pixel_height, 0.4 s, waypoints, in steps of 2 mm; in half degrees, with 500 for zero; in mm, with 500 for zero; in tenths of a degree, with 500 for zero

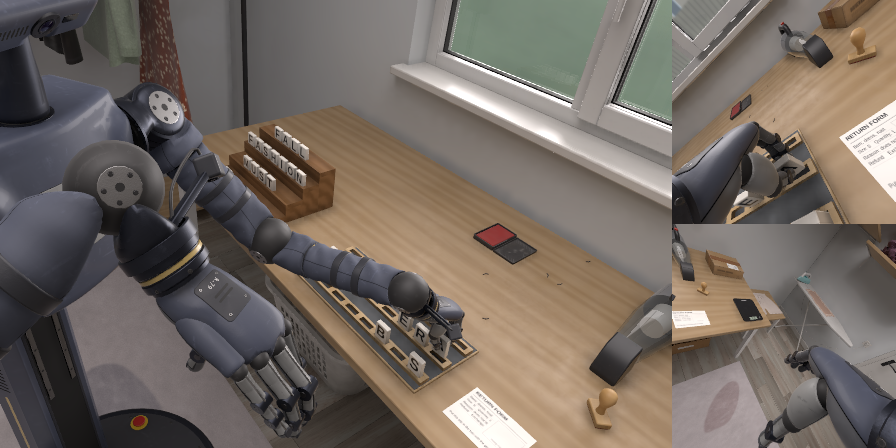R -52 421 328, 0 100 0, 93 0 -36, 96, tips 15 -12 123, 21 106 124, 4 106 125, -13 107 122, -28 104 102. L 283 822 764, 7 100 4, -80 8 -59, 7, tips 16 -36 124, 23 -59 125, 6 -58 125, -9 -40 59, -21 -40 53. Base. Camera 1646, 4 58 82, 100 -8 0

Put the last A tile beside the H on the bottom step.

R248381612 L438317439500500500493t500488496i499505498m500507497r499499498l500498498 B500500500
